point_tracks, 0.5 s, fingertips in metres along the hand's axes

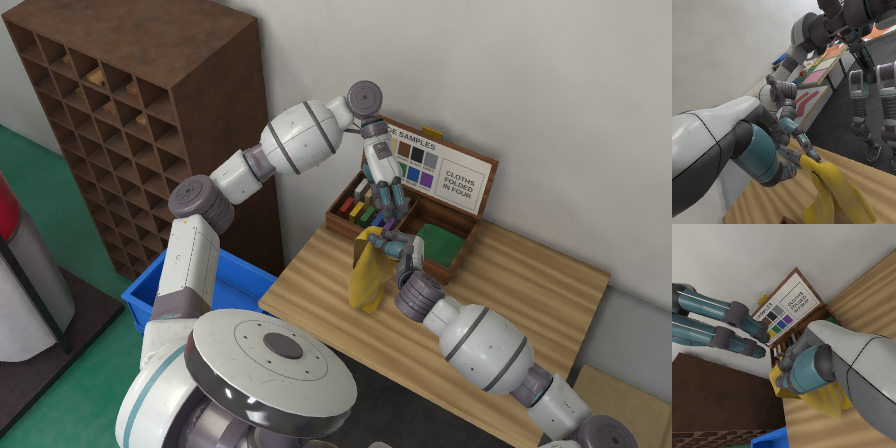R 99 34 1572, -71 -29 64, 71 -28 65, 0, tips 22 52 154, 32 65 156, 6 61 153. L 115 -37 1534, 12 80 59, -37 -51 77, 36, tips 23 -29 154, 30 -86 154, 6 -86 154. Base. Camera 1524, -1 -64 -77
0: (415.9, 253.5, 1.495)
1: (373.6, 238.6, 1.565)
2: (379.2, 236.1, 1.578)
3 thumb: (0.022, 0.052, 0.154)
4 index: (0.032, 0.065, 0.156)
5 middle: (0.006, 0.061, 0.153)
10: (380.2, 163.0, 1.463)
11: (379.1, 201.2, 1.555)
12: (389.4, 213.1, 1.512)
13 thumb: (0.023, -0.029, 0.154)
14 index: (0.030, -0.086, 0.154)
15 middle: (0.006, -0.086, 0.154)
base: (0.000, 0.000, 0.000)

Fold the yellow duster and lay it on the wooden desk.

0: (420.6, 248.7, 1.475)
1: (377.5, 233.9, 1.545)
2: (383.2, 231.4, 1.558)
3 thumb: (0.026, 0.085, 0.139)
4 index: (0.028, 0.040, 0.144)
5 middle: (0.007, 0.053, 0.149)
10: (382.7, 154.8, 1.441)
11: (381.5, 194.1, 1.533)
12: (391.8, 205.8, 1.490)
13 thumb: (0.021, -0.030, 0.153)
14 index: (0.030, -0.086, 0.155)
